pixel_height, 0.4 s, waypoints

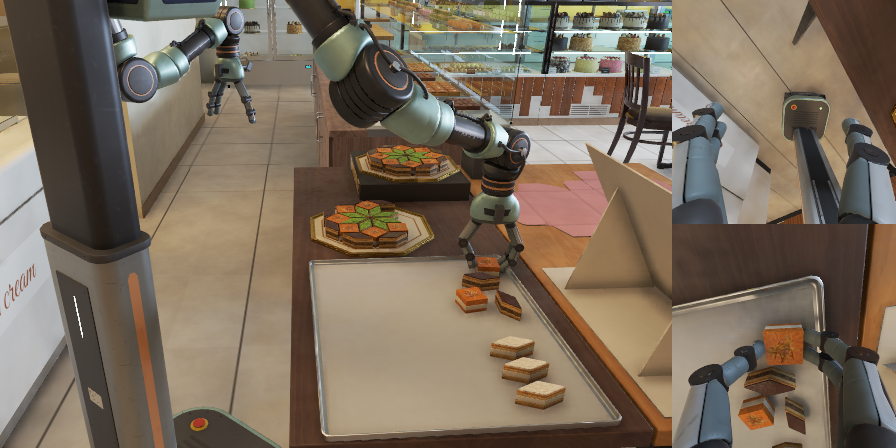R 302 516 980, -1 100 0, 100 1 -7, 40, tips 0 -29 145, 12 28 147, -12 28 147. L -275 344 1488, 0 100 0, 80 0 -60, 126, tips 0 75 145, 12 -74 147, -12 -74 147. Base. Camera 546, 0 41 91, 100 -1 0

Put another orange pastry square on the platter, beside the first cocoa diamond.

R487261030500500500479t500511498i500491498m500492498 L231113202 B500500500
